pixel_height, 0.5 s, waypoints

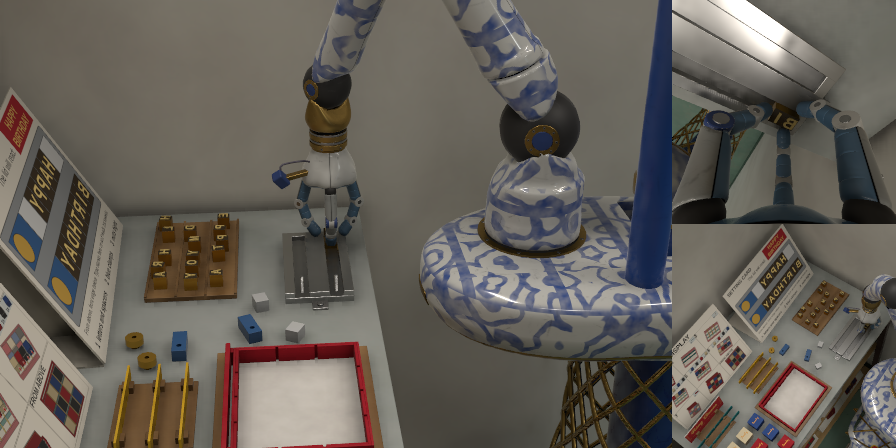R -22 816 1570, 0 100 -1, -5 1 100, 33, tips 0 -24 147, 22 12 147, -21 12 147. Base. Camera 851, -1 46 89, 100 2 0

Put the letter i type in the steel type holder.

R329227041500500500498t500500500i498500500m502501500
